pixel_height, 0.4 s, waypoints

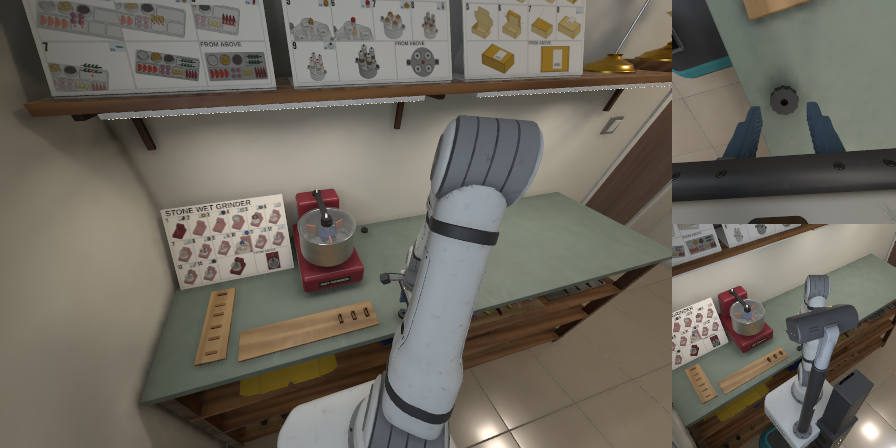R 225 674 410, 0 100 0, -7 0 100, 44. Base. Camera 731, 0 63 78, 100 0 0

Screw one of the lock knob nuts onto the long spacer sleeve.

R403312018500500500500 B500500500
